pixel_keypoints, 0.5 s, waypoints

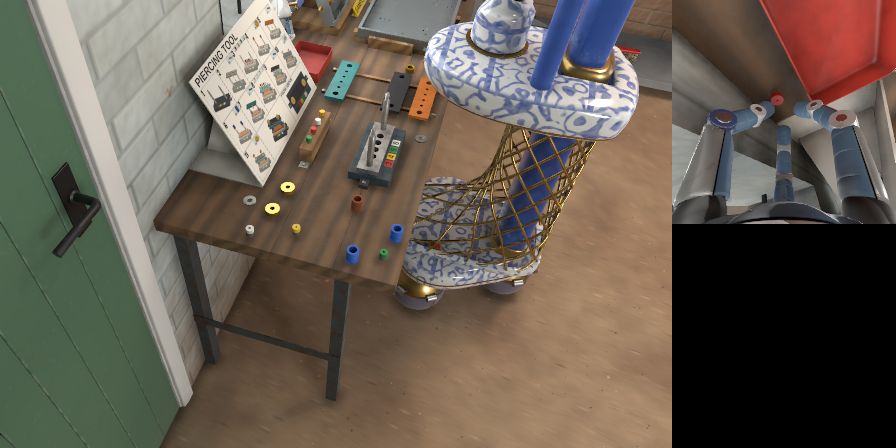R -178 -510 1656, -8 82 57, 24 57 -79, 27, tips 0 -21 147, 18 11 147, -19 11 147. Base. Camera 1745, 5 -66 -75

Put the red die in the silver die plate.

R441183511438241513441251509t500500500i500500500m500500499 B500500500
